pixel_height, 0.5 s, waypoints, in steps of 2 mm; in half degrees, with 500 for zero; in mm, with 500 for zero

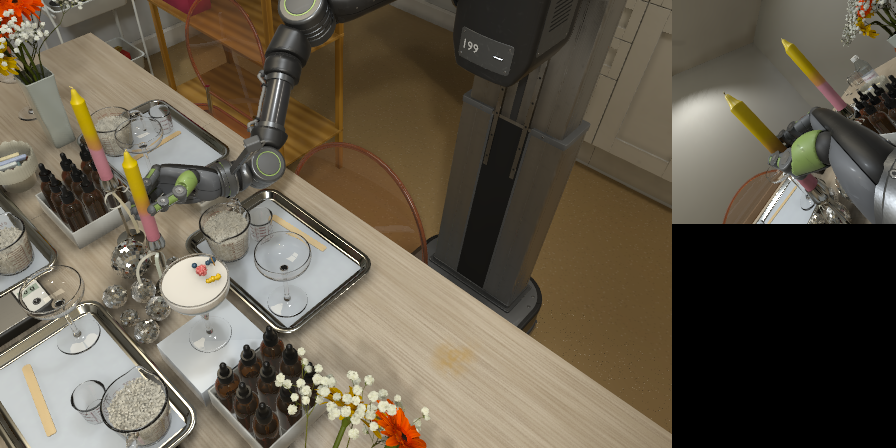R -295 638 640, -38 -3 -93, -92 -13 38, 15, tips 20 37 113, 27 68 114, 6 67 117, -11 65 113, -28 75 99. Camera 1587, 0 73 69, 100 0 0

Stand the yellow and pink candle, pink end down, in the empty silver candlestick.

R148209469502500499486t502524489i498490498m500492498r500494498l500500500
